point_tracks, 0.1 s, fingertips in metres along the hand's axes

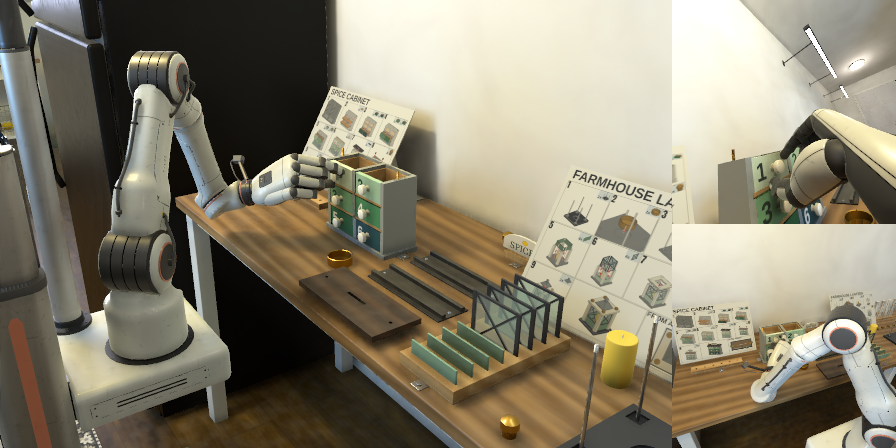R -9 -114 1641, 93 9 36, 36 -42 -83, 20, tips 21 37 177, 21 96 178, 9 60 101, -14 56 90, -30 55 82. Base. Camera 694, -2 -92 -39
0: (284.2, 170.9, 1.598)
1: (328.3, 180.3, 1.657)
2: (334.0, 172.6, 1.624)
3 thumb: (0.021, 0.037, 0.177)
4 index: (0.021, 0.096, 0.178)
5 middle: (0.009, 0.060, 0.101)
6 ring: (-0.014, 0.056, 0.090)
7 little: (-0.030, 0.055, 0.082)
base: (0.000, 0.000, 0.000)

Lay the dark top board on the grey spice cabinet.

0: (284.1, 170.8, 1.597)
1: (328.2, 180.3, 1.657)
2: (333.9, 172.6, 1.624)
3 thumb: (0.021, 0.038, 0.176)
5 middle: (0.009, 0.061, 0.104)
6 ring: (-0.014, 0.057, 0.093)
7 little: (-0.029, 0.056, 0.085)
